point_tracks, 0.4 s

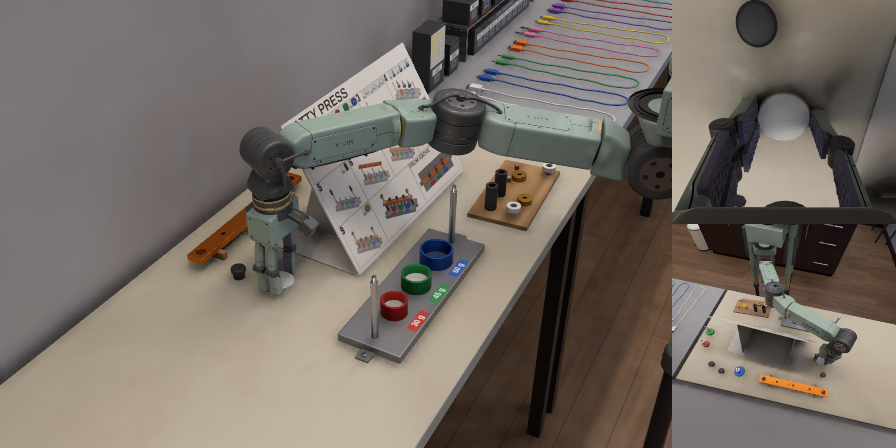R -100 88 1428, 4 82 57, 51 -51 69, 49. Base. Camera 1756, -4 -82 -56
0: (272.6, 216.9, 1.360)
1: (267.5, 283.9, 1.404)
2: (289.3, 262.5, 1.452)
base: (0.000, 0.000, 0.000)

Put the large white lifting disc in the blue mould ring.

0: (280.4, 185.0, 1.315)
1: (275.5, 254.9, 1.360)
2: (296.1, 234.5, 1.407)
